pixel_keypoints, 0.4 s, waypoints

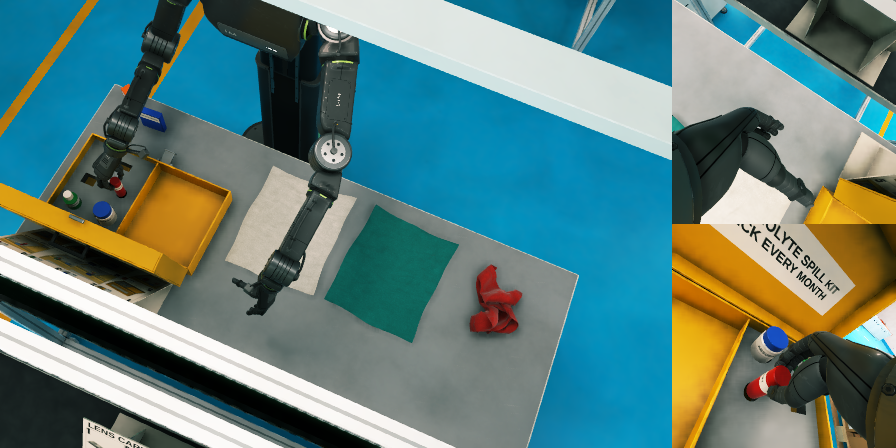R -638 -122 1917, -6 37 93, -66 68 -32, 21, tips 13 21 105, 20 55 106, 5 55 105, -9 36 47, -18 35 42. L -235 184 1689, -76 -3 64, -33 -84 -44, 81, tips 13 10 103, 18 -89 104, 3 -90 105, -11 -90 102, -24 -88 86. Base. Camera 1894, 6 -37 -93

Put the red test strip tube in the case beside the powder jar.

R270409505284433503277442506t501515496i499491497m500493497r500500500l500500500 L440614500 B500500500
